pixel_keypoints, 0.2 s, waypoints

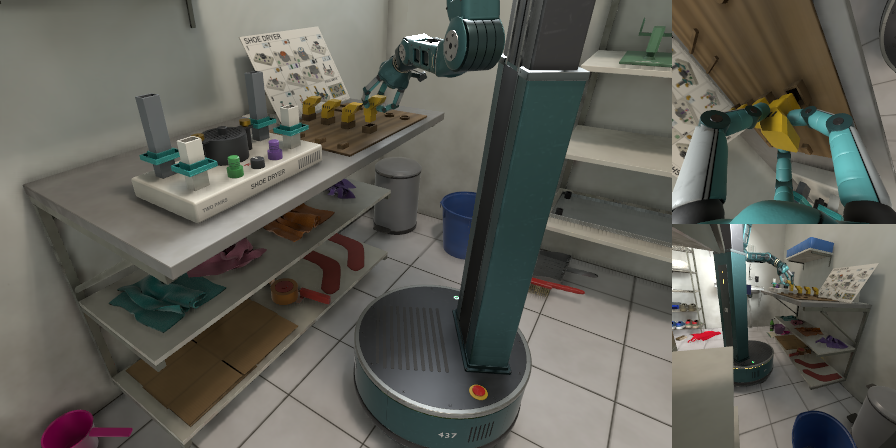R 120 -354 1210, -38 52 76, -21 75 -62, 30, tips 0 -28 152, 12 7 148, -25 14 153. Base. Camera 1199, -2 -86 -50

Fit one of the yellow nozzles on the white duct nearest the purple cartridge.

R560258489540304486539314494t500512495i499499500m516491493 B500500500
